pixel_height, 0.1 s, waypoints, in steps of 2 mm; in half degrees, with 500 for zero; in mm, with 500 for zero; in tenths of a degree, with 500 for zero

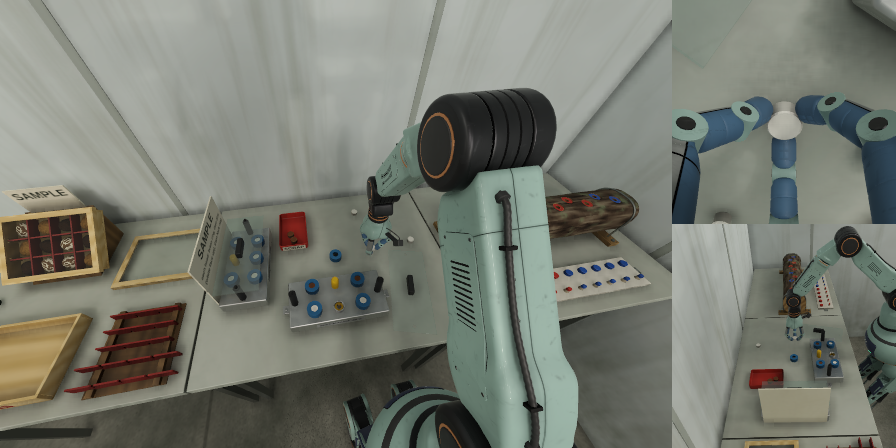R 121 652 465, 0 100 -1, -99 0 -13, 19, tips 0 -17 146, 15 8 146, -16 9 146. Base. Camera 1519, 0 75 66, 100 0 0

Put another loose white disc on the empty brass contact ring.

R371245435500499500485t500507496i491495495m509494495 B499500500
